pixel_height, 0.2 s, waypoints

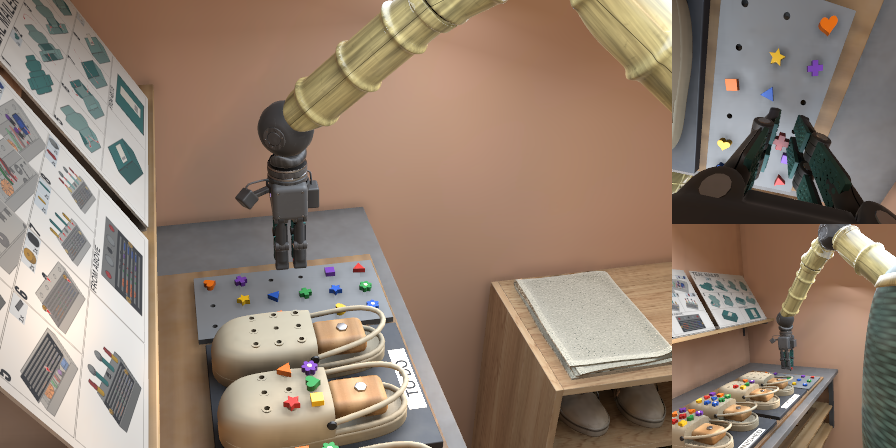R -76 782 1176, 0 100 0, -15 0 99, 20. Camera 870, 0 52 85, 100 0 0

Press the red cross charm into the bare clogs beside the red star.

R288248121500499500494
